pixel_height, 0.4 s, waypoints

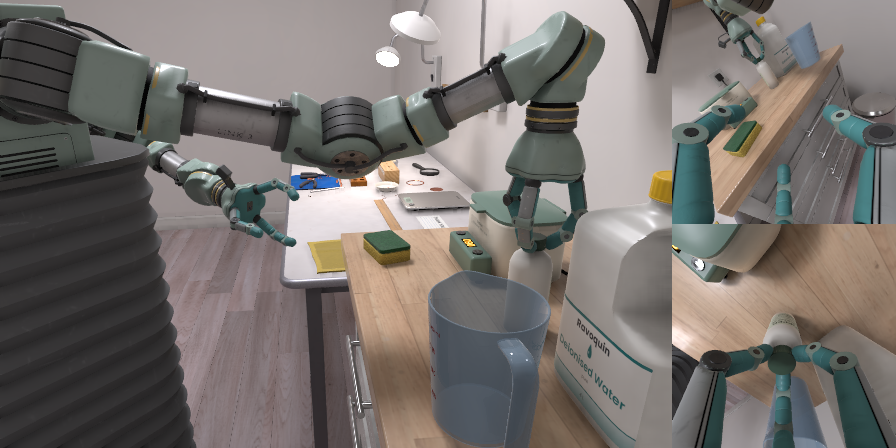R 263 253 599, 0 100 0, 34 0 -94, 23, tips 0 -22 144, 16 9 144, -16 8 144. L -116 314 858, 74 17 -65, -66 0 -75, 97, tips 0 57 146, 49 -28 147, -49 -28 147. Camera 394, -1 35 94, 100 3 0

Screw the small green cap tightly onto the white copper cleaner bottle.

R518224158500455500485t500531482i470478475m531479475 L280223080500500500501t500500500i500500500m500500500
